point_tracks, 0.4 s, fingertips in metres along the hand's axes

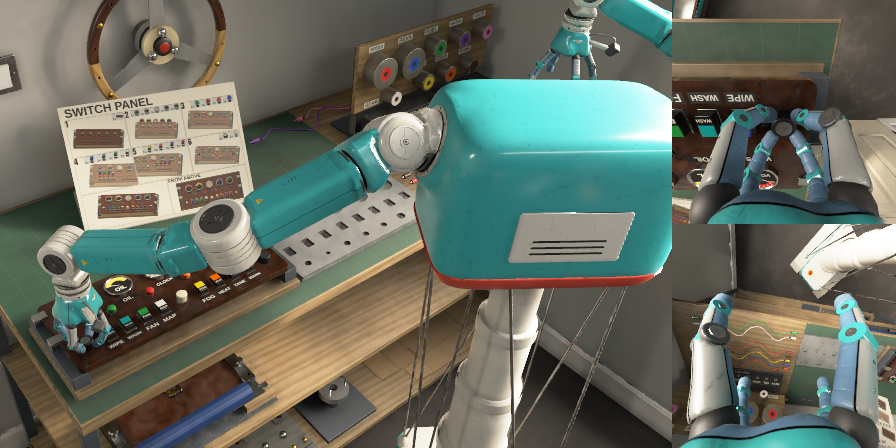R 494 -311 1587, -6 79 62, -99 1 -11, 126, tips 0 -73 123, 72 0 123, 0 72 123, -72 0 123. L -467 216 1344, -6 79 61, -7 60 -79, 24, tips 0 19 122, 19 0 124, 0 -19 123, -18 0 123. Base. Camera 1111, 6 -78 -62
0: (574.3, 29.5, 1.513)
1: (591.7, 81.7, 1.595)
2: (527.9, 81.1, 1.579)
3 thumb: (0.000, -0.073, 0.123)
4 index: (0.072, 0.000, 0.123)
5 middle: (0.000, 0.072, 0.123)
6 ring: (-0.072, 0.000, 0.123)
10: (73.5, 291.5, 1.271)
11: (79.7, 347.7, 1.326)
12: (88.1, 330.3, 1.361)
13 thumb: (0.000, 0.019, 0.122)
14 index: (0.019, 0.000, 0.124)
15 middle: (0.000, -0.019, 0.123)
16 ring: (-0.018, 0.000, 0.123)
base: (0.000, 0.000, 0.000)

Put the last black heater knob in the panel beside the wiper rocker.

0: (574.1, 29.5, 1.513)
1: (591.6, 81.7, 1.595)
2: (527.7, 81.2, 1.579)
10: (67.5, 268.6, 1.241)
11: (70.2, 334.9, 1.281)
12: (86.3, 302.8, 1.346)
13 thumb: (0.000, 0.041, 0.123)
14 index: (0.041, 0.000, 0.123)
15 middle: (0.000, -0.040, 0.123)
16 ring: (-0.040, 0.000, 0.123)
base: (0.000, 0.000, 0.001)
